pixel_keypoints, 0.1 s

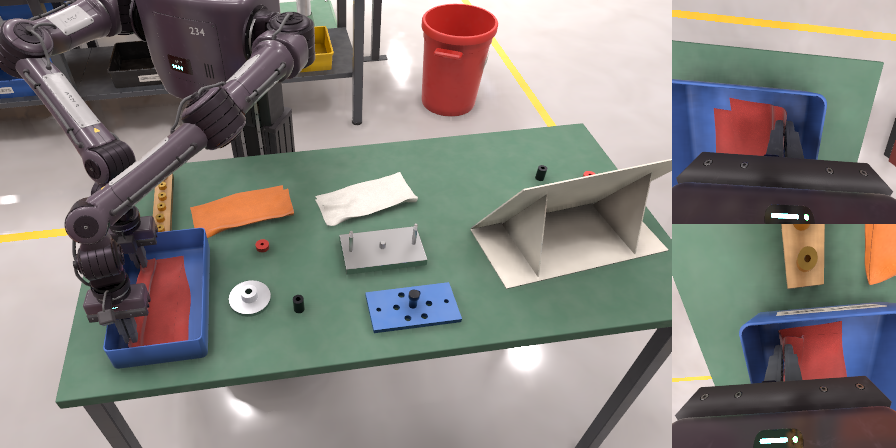R -447 86 1289, 1 70 72, 99 -11 9, 3. L -419 228 1151, 4 79 61, -99 12 -9, 2. Base. Camera 1872, -1 -70 -72

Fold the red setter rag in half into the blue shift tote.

R289503503300557503307557503 L277605503289668503297667502 B500500500
